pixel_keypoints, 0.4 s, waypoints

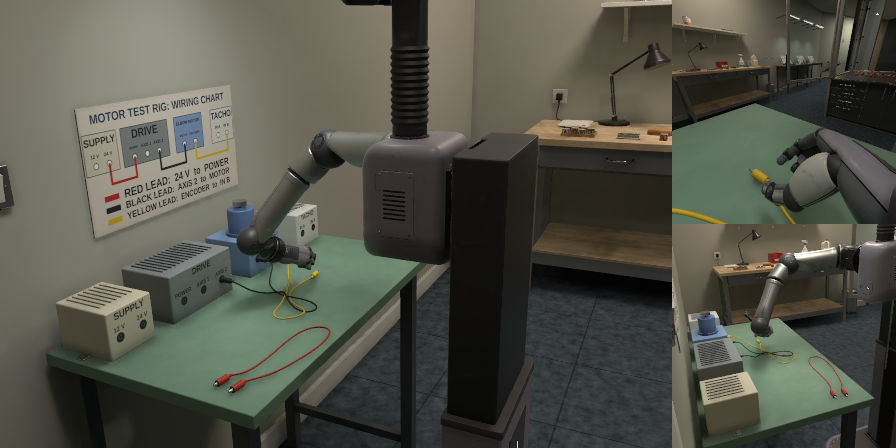R -86 98 1680, 13 38 91, 99 1 -14, 14, tips 12 20 104, 13 58 105, 5 37 62, -9 34 56. Base. Camera 660, -3 -95 -30

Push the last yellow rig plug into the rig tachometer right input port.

R454538495463562495475563491t500500500i500500500m500500500r500500499 B500500500
